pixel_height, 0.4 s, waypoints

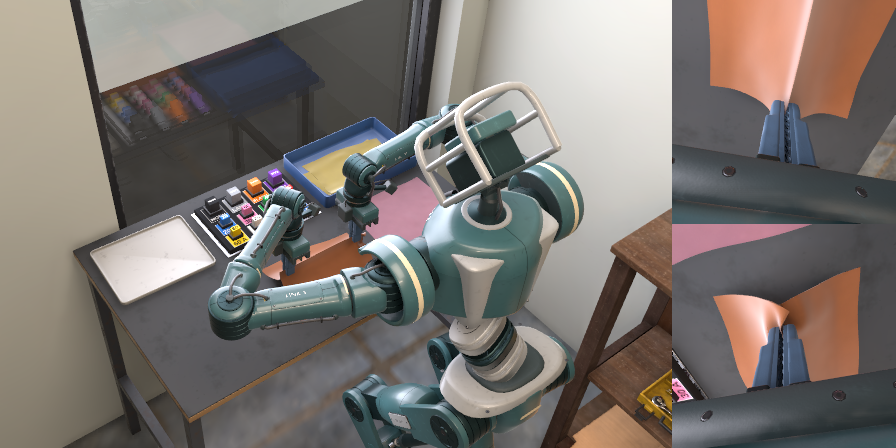R 90 1412 1399, 0 100 -1, 57 0 -82, 2. L -66 1412 1287, 0 100 0, 57 0 -82, 2. Base. Camera 1493, 2 70 71, 100 -3 0

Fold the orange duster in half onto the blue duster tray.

R355224117500500500498 L288256117500500500498 B500500500
